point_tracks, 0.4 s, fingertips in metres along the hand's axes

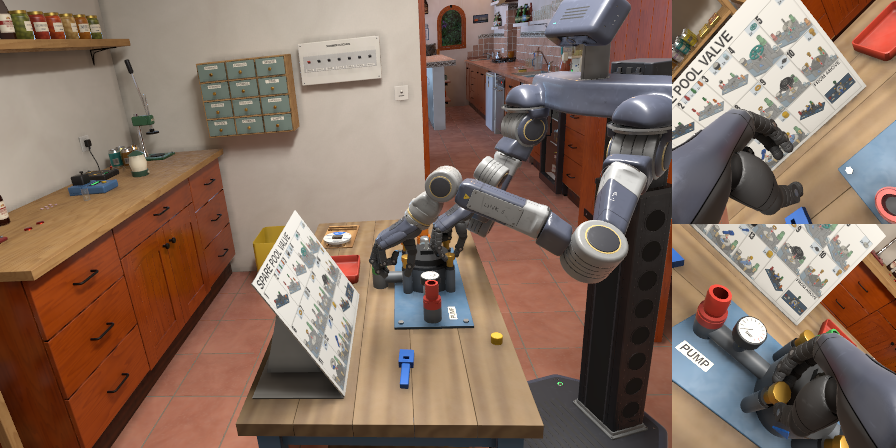R 301 82 1301, 10 94 34, -99 10 0, 17, tips 8 30 123, 24 61 124, 7 63 125, -10 40 61, -21 39 55. L 136 106 1113, 11 93 34, 95 0 -30, 35, tips 15 -22 125, 24 -72 125, 6 -71 125, -10 -41 66, -21 -39 60. Base. Camera 659, -10 -93 -34
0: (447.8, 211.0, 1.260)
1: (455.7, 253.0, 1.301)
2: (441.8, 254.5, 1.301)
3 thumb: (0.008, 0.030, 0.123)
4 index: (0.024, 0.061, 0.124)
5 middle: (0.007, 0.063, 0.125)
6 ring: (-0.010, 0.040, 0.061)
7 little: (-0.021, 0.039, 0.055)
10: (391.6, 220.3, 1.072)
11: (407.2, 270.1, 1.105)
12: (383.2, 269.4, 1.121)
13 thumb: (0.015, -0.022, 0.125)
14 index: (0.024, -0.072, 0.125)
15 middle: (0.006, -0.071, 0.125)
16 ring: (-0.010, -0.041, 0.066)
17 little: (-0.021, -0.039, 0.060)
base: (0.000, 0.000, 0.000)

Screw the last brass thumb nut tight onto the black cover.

0: (448.0, 210.5, 1.260)
1: (453.1, 253.1, 1.299)
2: (444.9, 253.5, 1.302)
3 thumb: (0.023, 0.061, 0.110)
4 index: (0.021, 0.048, 0.120)
5 middle: (0.005, 0.046, 0.117)
6 ring: (-0.010, 0.041, 0.057)
7 little: (-0.021, 0.040, 0.053)
10: (391.9, 220.0, 1.072)
11: (407.5, 269.9, 1.105)
12: (383.5, 269.2, 1.121)
14 index: (0.023, -0.072, 0.125)
15 middle: (0.006, -0.072, 0.125)
17 little: (-0.022, -0.039, 0.060)
